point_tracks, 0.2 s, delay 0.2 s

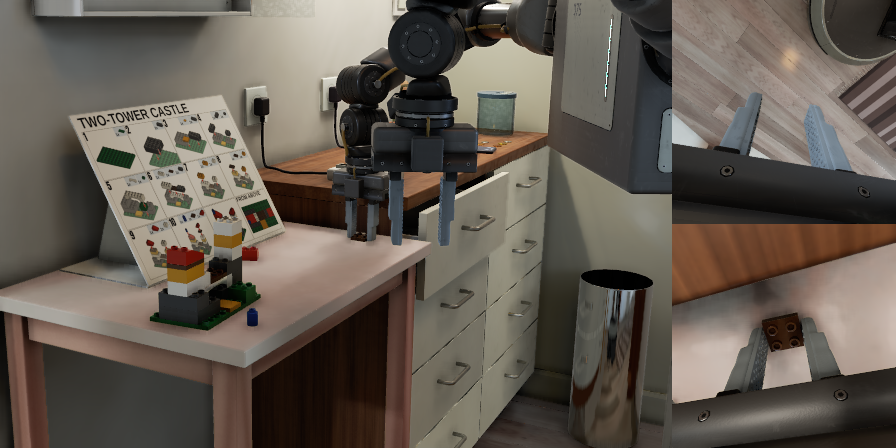R 50 17 1740, -2 97 23, 86 13 -48, 33. L 94 10 994, -1 97 24, 100 1 2, 41. Base. Camera 441, 1 -97 -24
0: (362.0, 171.0, 1.712)
1: (348.8, 229.9, 1.753)
2: (372.7, 233.6, 1.727)
10: (423.3, 124.8, 0.966)
11: (446.8, 232.6, 0.995)
12: (391.8, 232.1, 0.994)
base: (0.000, 0.000, 0.000)

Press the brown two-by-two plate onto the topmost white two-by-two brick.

0: (362.0, 170.6, 1.712)
1: (356.1, 230.6, 1.745)
2: (365.1, 232.0, 1.735)
